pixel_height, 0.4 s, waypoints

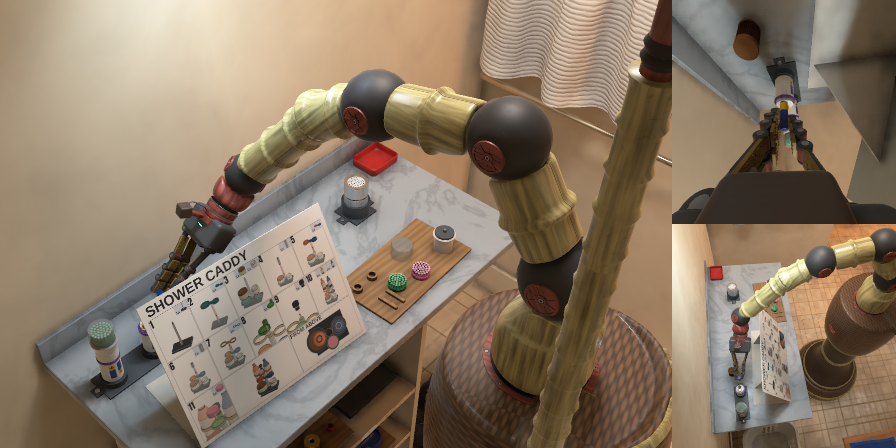R -323 1218 1131, -57 70 -42, 59 0 -80, 13. Base. Camera 1370, 0 68 74, 100 -1 0

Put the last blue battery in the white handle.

R156298142501502501487
